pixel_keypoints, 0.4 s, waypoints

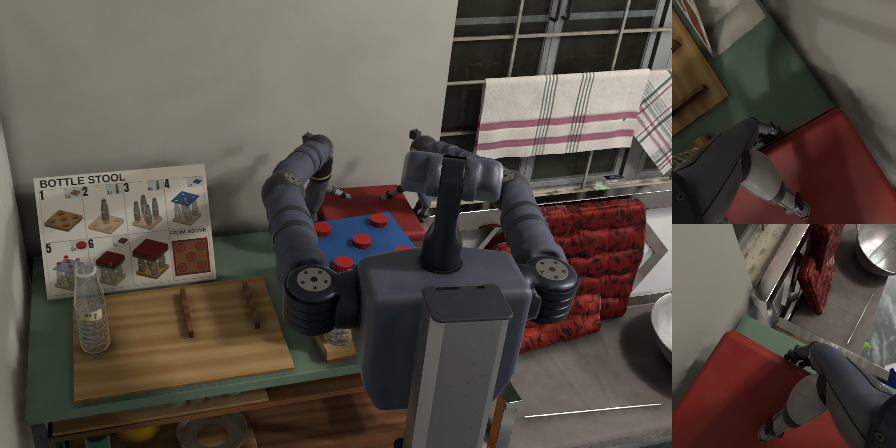R 172 -45 2198, -66 57 48, 74 41 53, 96, tips 15 -12 123, 21 104 124, 4 106 125, -12 106 122, -28 104 102. L -13 -36 2158, 58 48 65, 75 -63 -20, 96, tips 15 12 123, 21 -103 125, 4 -106 125, -13 -106 122, -28 -104 102. Base. Camera 1255, 5 -85 -53

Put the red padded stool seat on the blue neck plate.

R592393473545420472573446472t500500500i500487503m500483502r500490503 L472403471515416472486458472t500500500i499511503m499515502r500507502l500500500 B500500500
